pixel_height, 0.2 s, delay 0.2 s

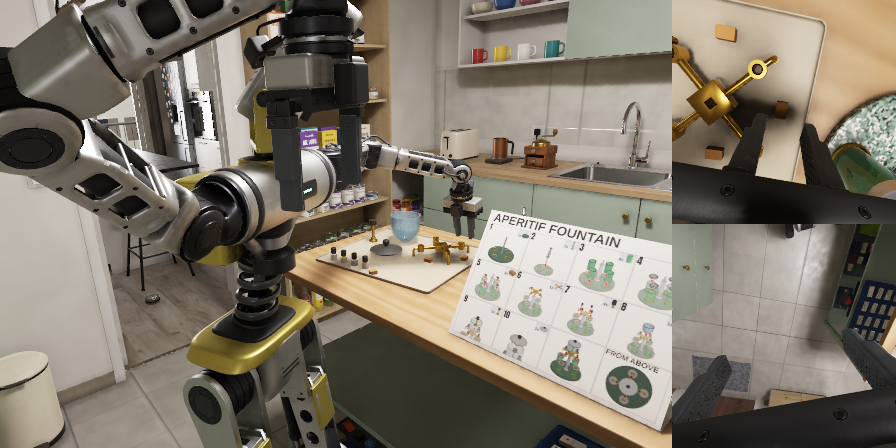R -16 93 450, 0 100 0, 47 0 88, 110. L 385 460 1362, 14 98 14, 70 0 -71, 34. Base. Camera 555, -1 29 96, 100 5 0

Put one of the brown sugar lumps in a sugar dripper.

R324183462 L463241065501498500496 B500500500
